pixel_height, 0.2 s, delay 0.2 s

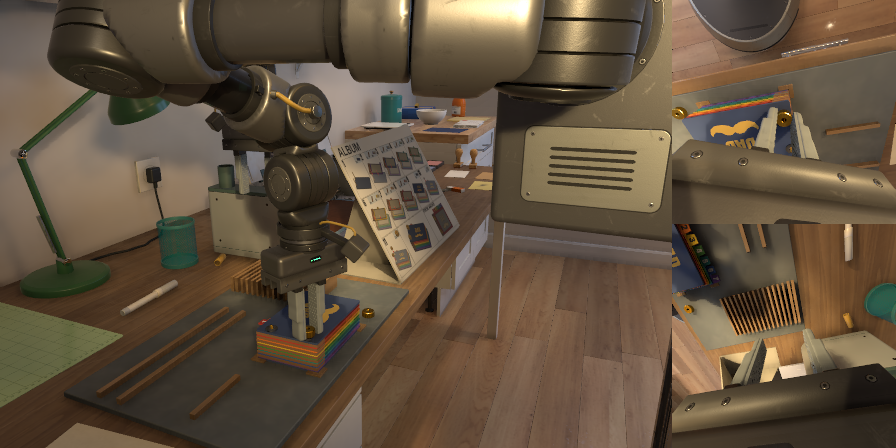R -153 221 975, 0 100 0, -90 0 43, 50. L -47 349 665, 0 100 0, -77 0 -64, 19. Base. Camera 422, -1 29 96, 100 2 0

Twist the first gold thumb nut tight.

R257187201 L307326073500605500494 B500500500
